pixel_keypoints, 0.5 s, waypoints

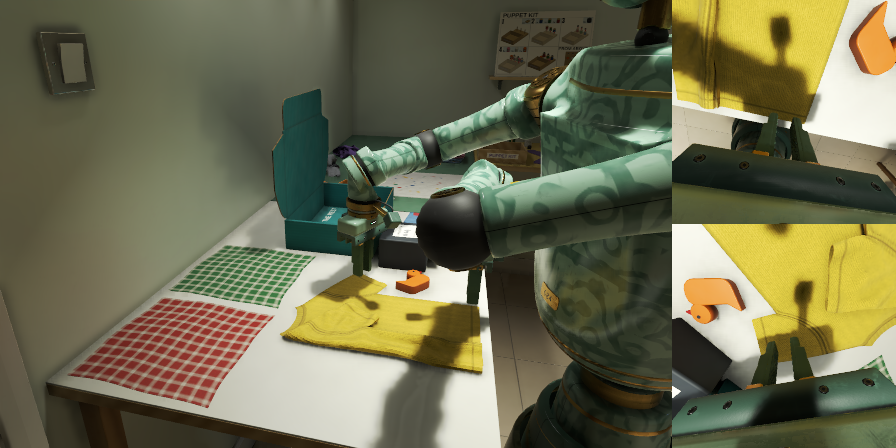R 55 91 950, 0 93 37, -64 29 -71, 19. L 256 130 850, 1 93 36, 25 -35 90, 19. Base. Camera 1266, 0 -93 -37

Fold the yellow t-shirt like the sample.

R531487540537560536524568540 L642518533635596531636610532 B500500500
